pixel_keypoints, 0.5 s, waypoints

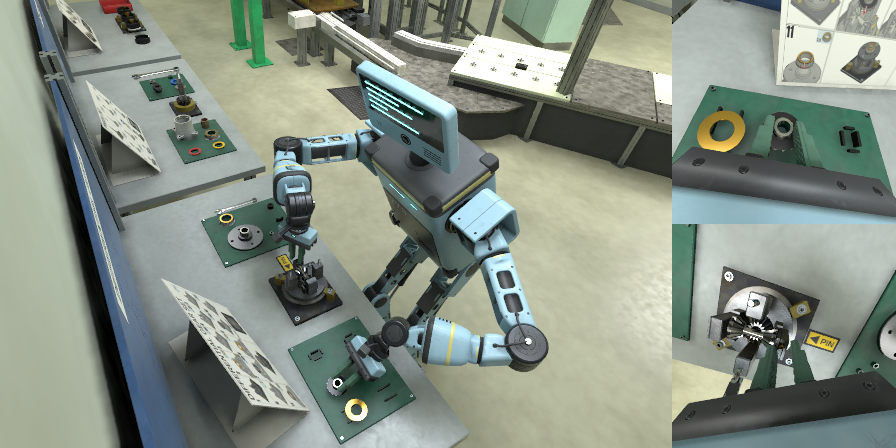R -123 104 1352, -9 76 64, -88 -36 31, 20. L 9 421 1155, -71 68 16, -46 -62 63, 27. Base. Camera 1134, 5 -72 -69

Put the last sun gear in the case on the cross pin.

R452477535452531518438519524 L527641515493680506496689521 B500500500
